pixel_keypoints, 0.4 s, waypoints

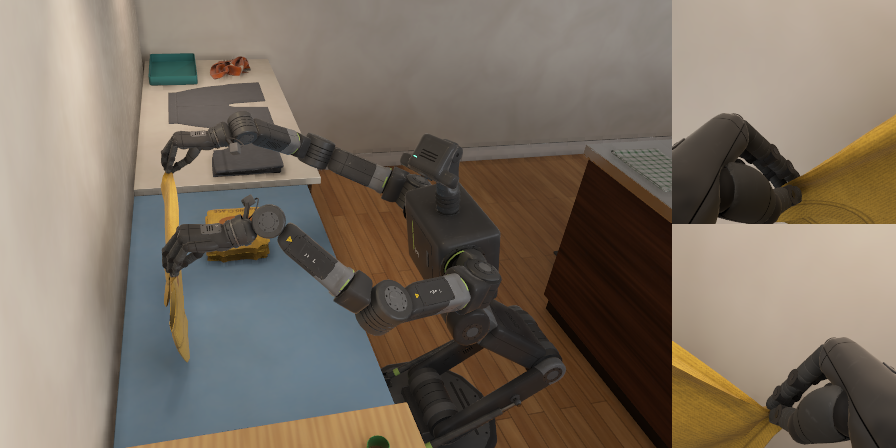R -444 -149 1558, -60 73 32, -76 -40 -51, 0, tips 14 41 125, 22 49 125, 8 54 128, -12 47 122, -28 49 109. L -338 85 1211, -61 73 32, 76 41 51, 0, tips 15 -37 125, 21 -52 126, 4 -53 127, -12 -47 122, -27 -49 109. Base. Camera 1153, 6 -83 -55

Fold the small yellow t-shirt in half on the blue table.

R368372510t506539478i496478489m497484492r500500500l500500500 L382506514354569512348565515t505459478i497525487m500514492r500499500l500499500 B500500500
